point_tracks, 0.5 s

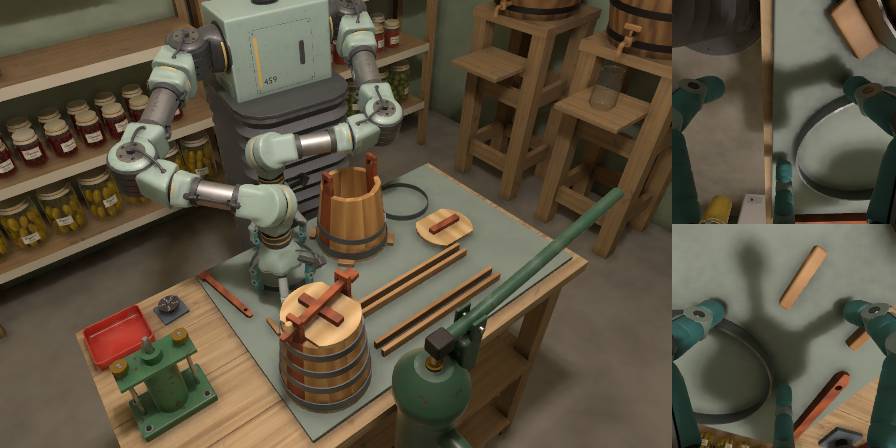R -111 150 1097, 5 78 62, -78 42 -47, 110, tips 0 -63 146, 54 31 147, -54 31 146. L -142 17 1256, 3 74 67, 93 22 -29, 110, tips 0 63 147, 54 -31 147, -55 -32 147. Base. Camera 856, -4 -76 -65
0: (278.2, 250.4, 1.023)
1: (308.3, 277.7, 1.128)
2: (259.4, 306.2, 1.066)
3: (0.000, -0.063, 0.146)
4: (0.054, 0.031, 0.147)
5: (-0.054, 0.031, 0.146)
10: (272.6, 192.6, 1.175)
11: (301.9, 235.8, 1.237)
12: (255.3, 224.3, 1.274)
13: (0.000, 0.063, 0.147)
14: (0.054, -0.031, 0.147)
15: (-0.055, -0.032, 0.147)
base: (0.000, 0.000, 0.000)

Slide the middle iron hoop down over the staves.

0: (278.1, 246.9, 1.032)
1: (307.9, 274.4, 1.137)
2: (259.5, 302.4, 1.075)
4: (0.054, 0.032, 0.147)
5: (-0.055, 0.031, 0.146)
10: (273.0, 195.9, 1.166)
11: (302.4, 239.3, 1.228)
12: (255.5, 227.5, 1.266)
13: (0.000, 0.062, 0.147)
14: (0.055, -0.031, 0.147)
15: (-0.055, -0.032, 0.146)
